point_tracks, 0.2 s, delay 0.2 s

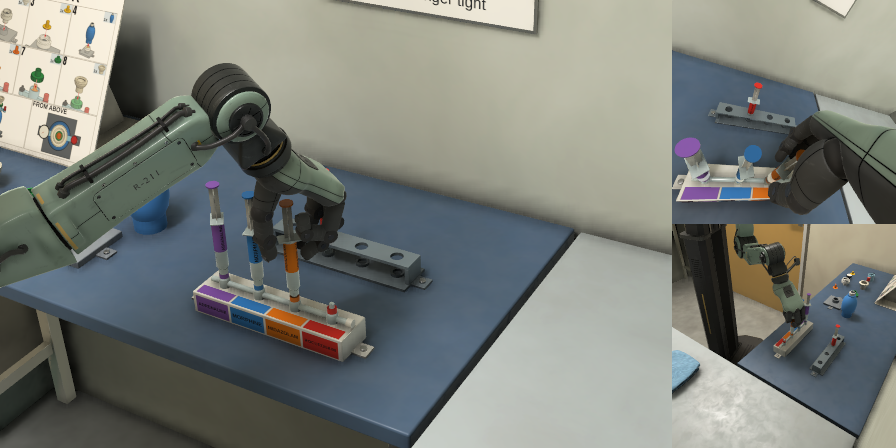R -62 27 1425, -17 83 53, 83 -17 53, 30, tips 20 31 148, 31 81 150, 8 81 150, -13 49 80. Base. Camera 903, -5 -85 -52
0: (301.1, 163.1, 1.361)
1: (269.6, 247.4, 1.412)
2: (303.4, 240.3, 1.439)
3: (0.020, 0.031, 0.148)
4: (0.031, 0.081, 0.150)
5: (0.008, 0.081, 0.150)
6: (-0.013, 0.049, 0.080)
base: (0.000, 0.000, 0.000)

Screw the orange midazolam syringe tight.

0: (300.4, 157.5, 1.373)
1: (279.9, 251.3, 1.403)
2: (296.1, 237.2, 1.445)
3: (0.020, 0.032, 0.148)
4: (0.031, 0.080, 0.150)
5: (0.008, 0.079, 0.150)
